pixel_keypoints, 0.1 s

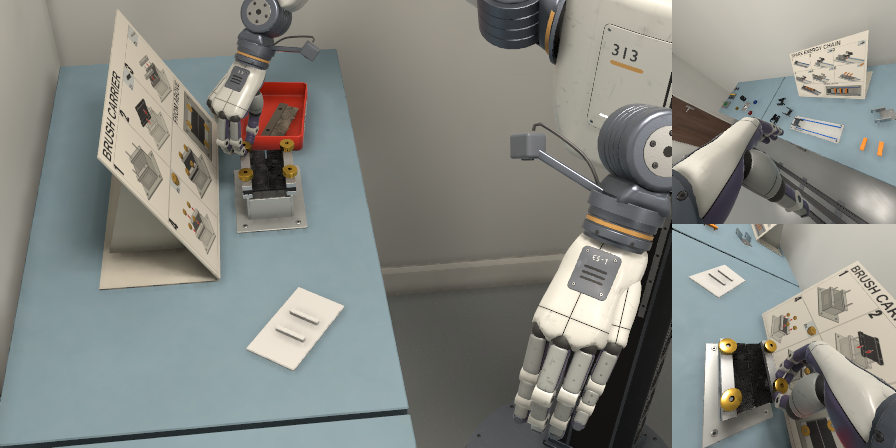R -157 -137 1721, 2 75 66, -55 56 -62, 17, tips 13 31 124, 23 62 125, 6 63 125, -10 43 56, -22 42 51. L 200 134 918, 1 75 66, 52 -57 63, 96, tips 15 12 123, 21 -106 124, 4 -106 125, -13 -107 122, -28 -104 102. Camera 1998, -1 -75 -66

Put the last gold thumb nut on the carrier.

R402293499413377495402383504t503515495i500496499m500494498r500499500l501499500 L734579500738657500689782500
